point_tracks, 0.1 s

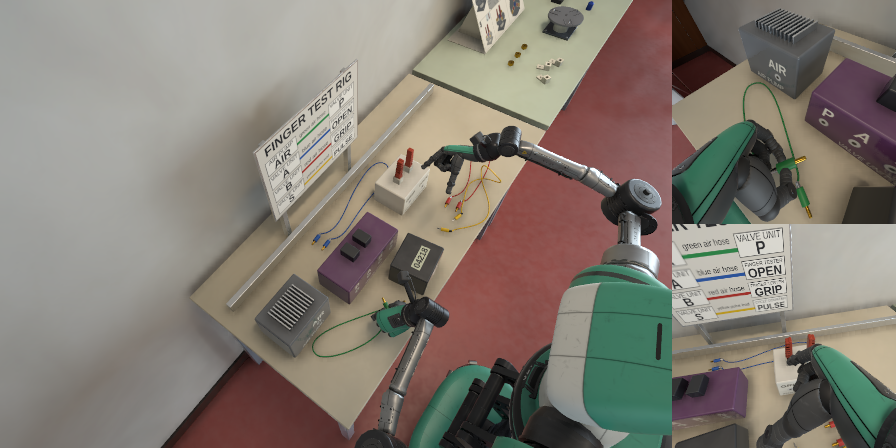R 290 -134 1181, -47 75 47, -46 -66 59, 72, tips 15 -12 123, 16 105 124, 6 44 74, -10 40 67, -22 39 60. L 147 242 1173, 9 -2 100, 87 -49 -9, 2, tips 18 -34 106, 18 -56 108, 6 -46 62, -10 -43 56, -22 -42 51. Base. Camera 1185, -5 -53 -85
0: (460.9, 141.6, 1.124)
1: (445.3, 186.2, 1.154)
2: (426.1, 167.3, 1.208)
3: (0.015, -0.012, 0.123)
4: (0.016, 0.105, 0.124)
5: (0.006, 0.044, 0.074)
6: (-0.010, 0.040, 0.067)
7: (-0.022, 0.039, 0.060)
10: (387.9, 318.1, 1.053)
11: (389.7, 305.7, 1.172)
12: (382.9, 309.3, 1.173)
13: (0.018, -0.034, 0.106)
14: (0.018, -0.056, 0.108)
15: (0.006, -0.046, 0.062)
16: (-0.010, -0.043, 0.056)
17: (-0.022, -0.042, 0.051)
base: (0.000, 0.000, 0.000)

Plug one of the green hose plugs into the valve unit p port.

0: (460.9, 141.5, 1.124)
1: (445.3, 186.2, 1.154)
2: (426.1, 167.2, 1.208)
4: (0.016, 0.106, 0.124)
6: (-0.010, 0.040, 0.066)
7: (-0.021, 0.039, 0.059)
10: (389.6, 316.6, 1.047)
11: (385.3, 302.3, 1.166)
12: (380.2, 307.1, 1.167)
13: (0.020, -0.047, 0.099)
14: (0.021, -0.044, 0.101)
15: (0.006, -0.045, 0.063)
16: (-0.010, -0.043, 0.055)
17: (-0.021, -0.042, 0.051)
